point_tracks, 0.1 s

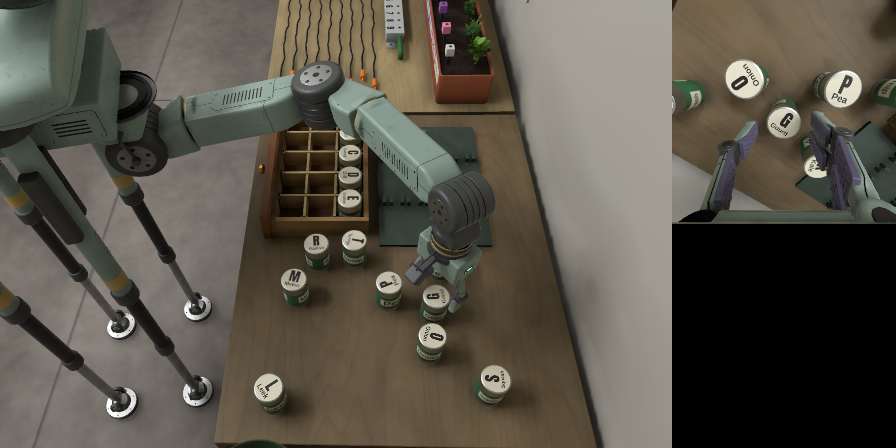R 178 112 928, 3 58 82, -62 -63 47, 66. Base. Camera 930, -3 -58 -82
0: (447.3, 250.6, 0.830)
1: (455.6, 304.6, 0.908)
2: (420.4, 271.0, 0.948)
base: (0.000, 0.000, 0.000)

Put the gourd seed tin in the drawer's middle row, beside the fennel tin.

0: (447.5, 251.3, 0.833)
1: (455.9, 305.1, 0.911)
2: (420.6, 271.7, 0.951)
